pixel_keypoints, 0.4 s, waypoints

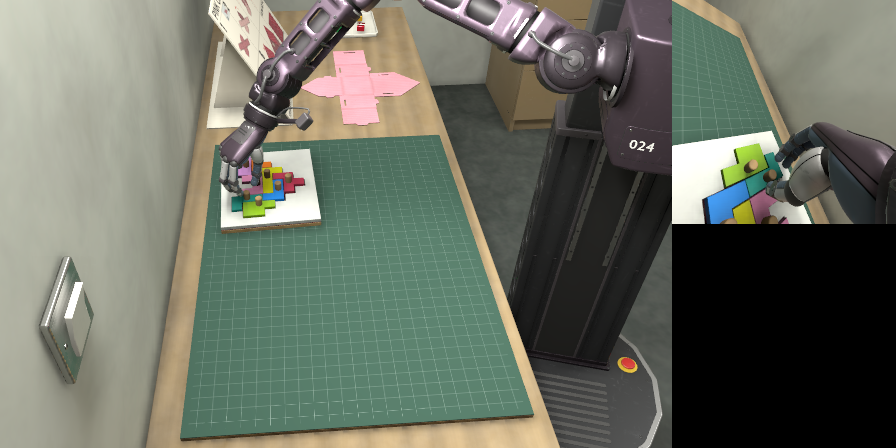R -165 -72 1169, -2 75 67, -75 43 -50, 24, tips 12 21 105, 20 57 105, 6 58 106, -8 34 54, -18 33 48. Base. Camera 788, -1 -74 -67

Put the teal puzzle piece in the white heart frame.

R402348492417426491400438494t500501500i500500500m500499500r500499502l500500500 B500500500
